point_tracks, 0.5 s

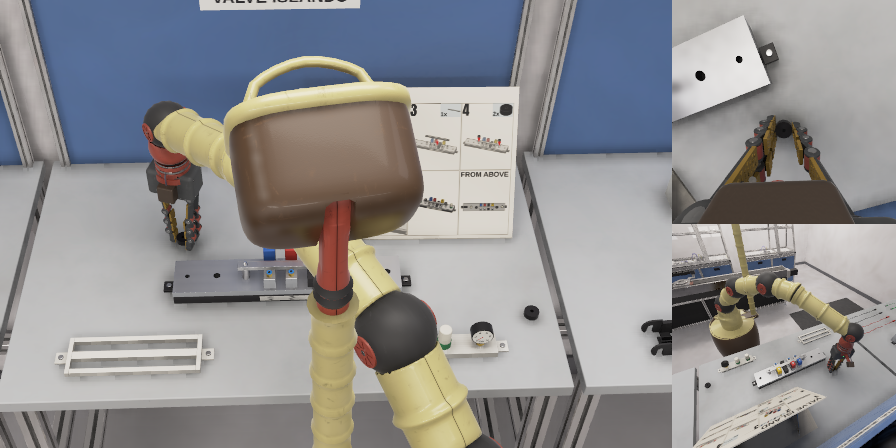R -300 19 1874, -2 70 71, -96 -20 18, 25. Base. Camera 1386, 1 -70 -72
0: (175.5, 188.4, 1.788)
1: (192.5, 235.3, 1.870)
2: (171.1, 230.6, 1.878)
base: (0.000, 0.000, 0.000)

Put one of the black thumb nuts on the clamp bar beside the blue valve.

0: (206.5, 191.1, 1.707)
1: (218.3, 233.4, 1.801)
2: (197.7, 232.5, 1.799)
